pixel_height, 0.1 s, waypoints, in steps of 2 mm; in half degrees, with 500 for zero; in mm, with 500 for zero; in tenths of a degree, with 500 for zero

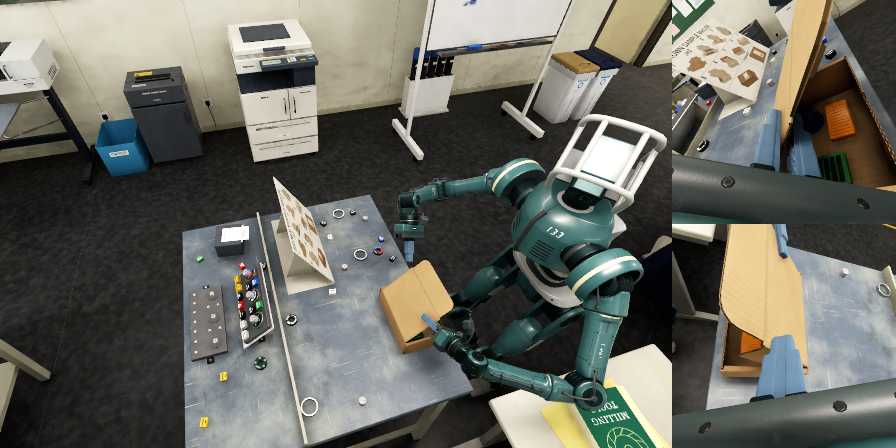R 269 1028 790, 0 64 -77, -81 -46 -38, 0. L 312 1097 593, -47 24 85, 68 71 18, 8. Base. Camera 2009, 1 73 68, 100 -1 0

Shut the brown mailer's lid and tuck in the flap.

R427277500523509494501 L426317455500500499492 B500500500
